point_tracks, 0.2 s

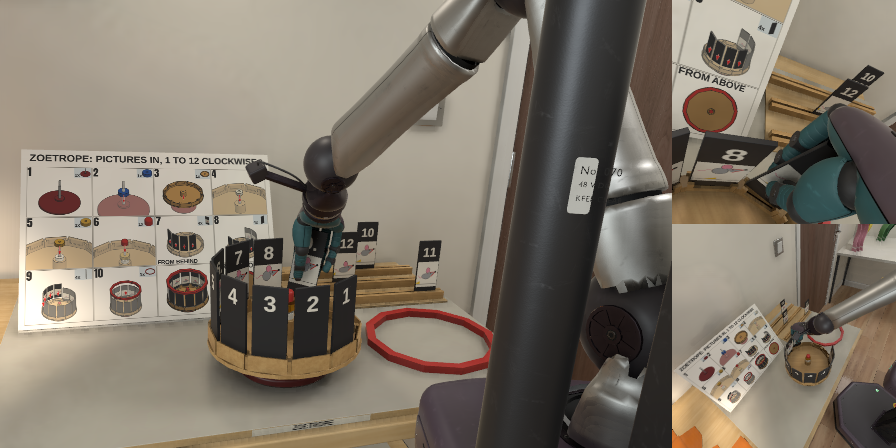R -60 75 983, -20 93 30, 3 -30 95, 0, tips 15 38 124, 21 54 126, 5 53 125, -13 50 122, -28 50 109. Base. Camera 460, 8 -96 -26
0: (312.7, 199.4, 0.947)
1: (298.0, 271.3, 0.973)
2: (299.0, 266.6, 0.992)
3: (0.015, 0.038, 0.124)
4: (0.021, 0.054, 0.126)
5: (0.005, 0.053, 0.125)
6: (-0.013, 0.050, 0.122)
7: (-0.028, 0.050, 0.109)
base: (0.000, 0.000, 0.000)

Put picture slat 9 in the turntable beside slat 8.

0: (312.0, 200.6, 0.945)
1: (299.6, 272.7, 0.973)
2: (300.9, 268.1, 0.992)
3: (0.016, 0.045, 0.122)
4: (0.020, 0.049, 0.124)
5: (0.005, 0.053, 0.124)
6: (-0.012, 0.048, 0.121)
7: (-0.027, 0.050, 0.109)
